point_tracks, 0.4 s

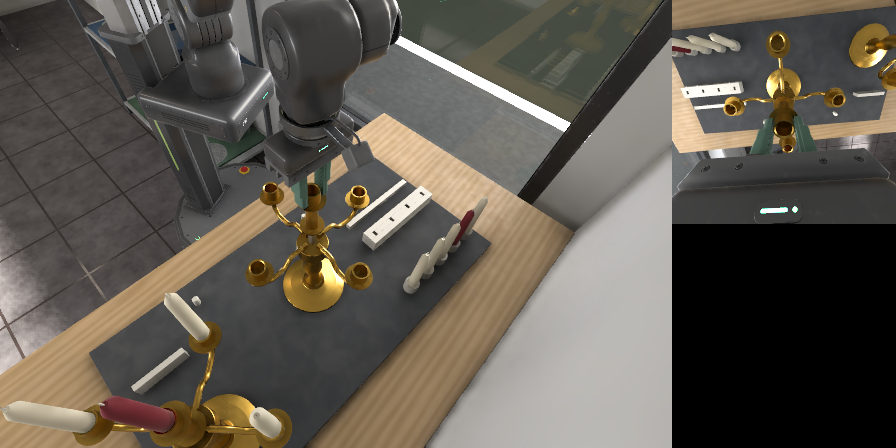R -37 -47 523, -5 56 83, -72 55 -42, 28. Camera 742, 4 -56 -83
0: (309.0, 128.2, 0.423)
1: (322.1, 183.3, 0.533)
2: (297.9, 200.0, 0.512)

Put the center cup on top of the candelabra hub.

0: (308.6, 134.6, 0.432)
1: (314.7, 192.3, 0.535)
2: (304.8, 199.1, 0.526)
